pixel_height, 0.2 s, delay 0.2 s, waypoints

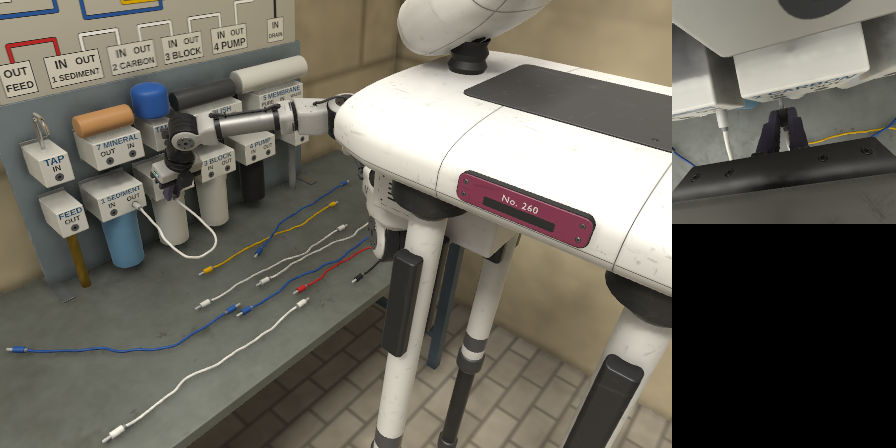R -395 648 1101, -34 89 31, 67 0 74, 12. Base. Camera 855, 2 55 83, 100 -3 0

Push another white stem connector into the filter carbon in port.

R170192207500500500488 B500500500
